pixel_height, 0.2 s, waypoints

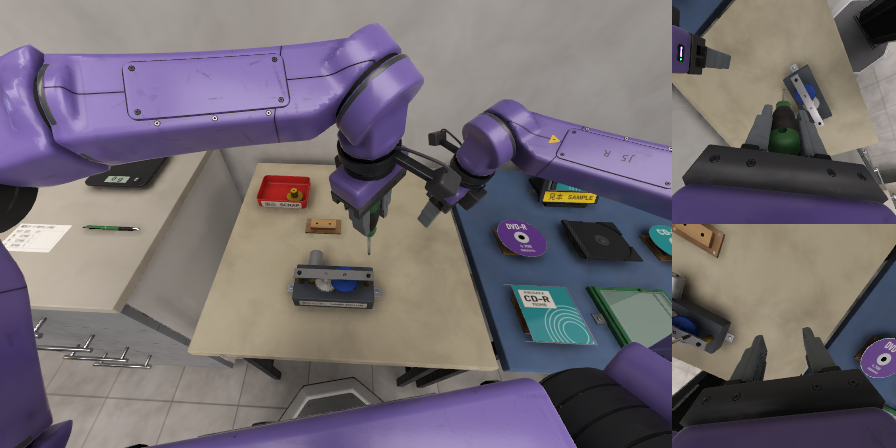R 213 412 353, -9 99 14, 80 -1 60, 52. L 54 308 255, 13 98 12, -70 17 -70, 33. Base. Head -8 52. Camera 575, 0 79 62, 100 0 0

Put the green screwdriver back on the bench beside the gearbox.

R417203171495466502500 L355206267512467476467 B500500500
